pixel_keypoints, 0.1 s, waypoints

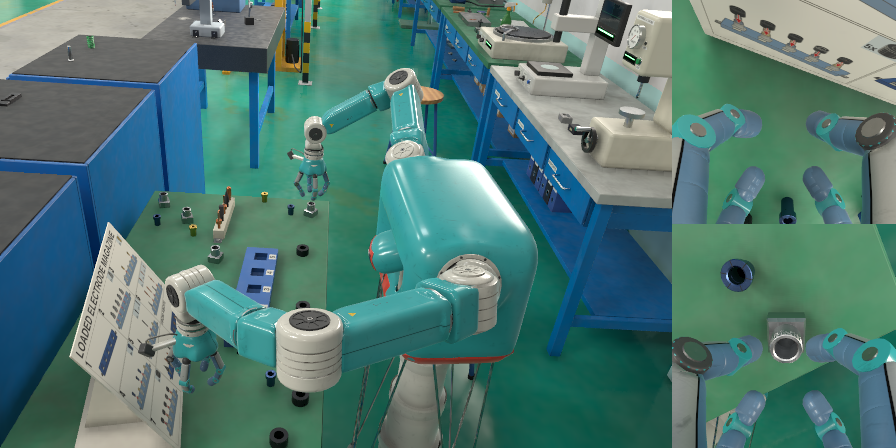R -78 -100 1834, -7 86 50, 97 -5 23, 41, tips 0 -27 123, 27 0 123, 0 27 123, -27 0 123. L -268 294 1102, -8 85 52, -97 -18 16, 42, tips 0 28 123, 28 0 123, 0 -28 123, -27 0 123. Base. Camera 936, 7 -86 -51

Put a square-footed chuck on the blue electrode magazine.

R477417512466468512482467510t500500500i500500500m500500500r500500500 L358655501346719501377732499t500500500i500500500m500500500r500500501
